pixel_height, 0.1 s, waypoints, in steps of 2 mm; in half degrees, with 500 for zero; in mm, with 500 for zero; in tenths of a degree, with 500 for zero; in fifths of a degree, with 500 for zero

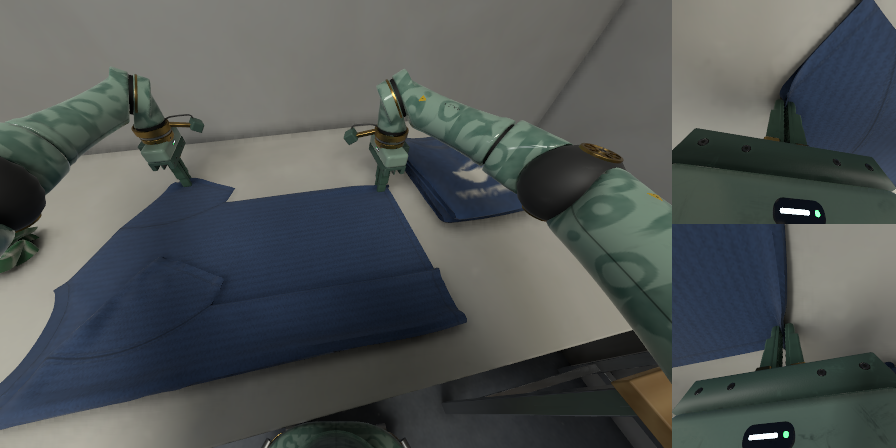R 114 379 449, -1 100 -1, -21 0 98, 6. L -395 379 468, 0 100 0, 21 0 -98, 4. Base. Head 0 50. Camera 1193, 0 77 64, 100 0 0

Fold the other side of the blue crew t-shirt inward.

R379185406500499500501 L186180407500500500498 B500500500 E499500
